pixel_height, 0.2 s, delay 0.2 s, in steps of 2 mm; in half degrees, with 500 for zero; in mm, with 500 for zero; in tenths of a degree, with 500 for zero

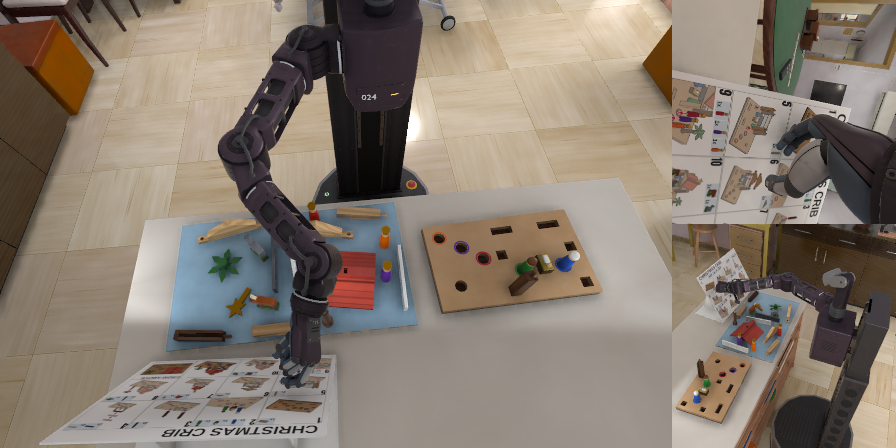R -143 684 93, -72 58 -39, 47 -1 -88, 33, tips 12 16 104, 20 62 106, 5 62 105, -8 34 55, -17 33 50. Base. Camera 1597, -6 87 48, 100 7 0

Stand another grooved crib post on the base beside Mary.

R246348457505520487499t500500500i500500500m500501500l500500500 B500500500
